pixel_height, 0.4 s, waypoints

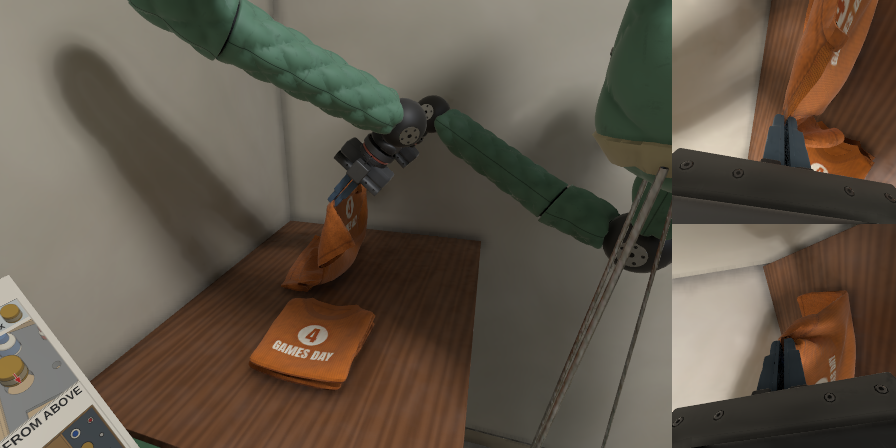R 84 269 1050, -69 68 26, 63 73 -24, 3. L -10 267 799, -61 75 23, 71 66 -27, 2. Base. Camera 501, -1 38 93, 100 4 0

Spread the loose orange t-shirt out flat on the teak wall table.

R387183191498500494498 L358218193499500496499 B500500500
